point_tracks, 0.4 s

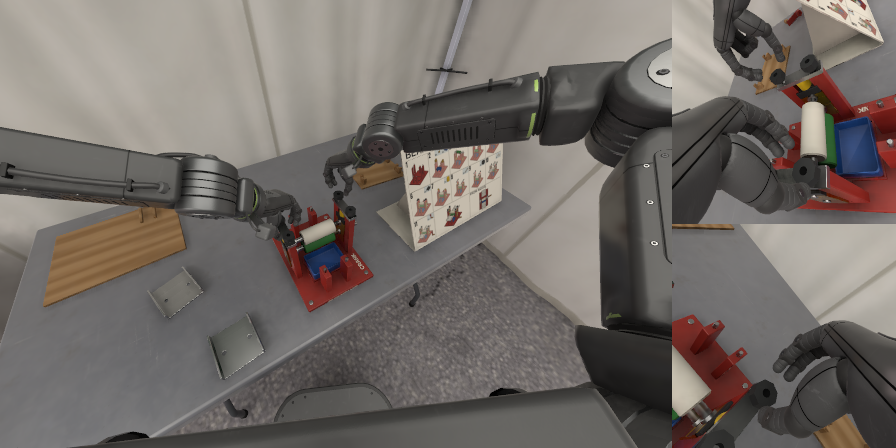R 8 -89 563, 1 64 77, -68 -56 47, 33, tips 12 17 104, 20 62 105, 5 62 105, -8 33 56, -18 32 50. L -104 9 479, 0 64 77, -50 67 -55, 33, tips 13 -16 104, 20 -62 105, 5 -62 105, -8 -34 55, -18 -33 50. Base. Camera 1330, 0 -64 -77
0: (338.5, 141.7, 0.471)
1: (345.8, 191.8, 0.550)
2: (330.9, 181.4, 0.575)
3: (0.012, 0.017, 0.104)
4: (0.020, 0.062, 0.105)
5: (0.005, 0.062, 0.105)
6: (-0.008, 0.033, 0.056)
7: (-0.018, 0.032, 0.050)
10: (273.2, 182.9, 0.387)
11: (277.0, 236.2, 0.465)
12: (293.0, 218.9, 0.494)
13: (0.013, -0.016, 0.104)
14: (0.020, -0.062, 0.105)
15: (0.005, -0.062, 0.105)
16: (-0.008, -0.034, 0.055)
17: (-0.018, -0.033, 0.050)
base: (0.000, 0.000, 0.000)

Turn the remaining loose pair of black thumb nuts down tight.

0: (337.8, 141.2, 0.472)
1: (345.0, 191.5, 0.551)
2: (330.6, 180.8, 0.577)
3: (0.012, 0.016, 0.104)
6: (-0.009, 0.034, 0.055)
7: (-0.017, 0.032, 0.050)
10: (273.3, 182.9, 0.387)
11: (277.0, 236.3, 0.465)
12: (293.1, 218.9, 0.494)
14: (0.019, -0.062, 0.105)
15: (0.005, -0.063, 0.105)
17: (-0.018, -0.033, 0.049)
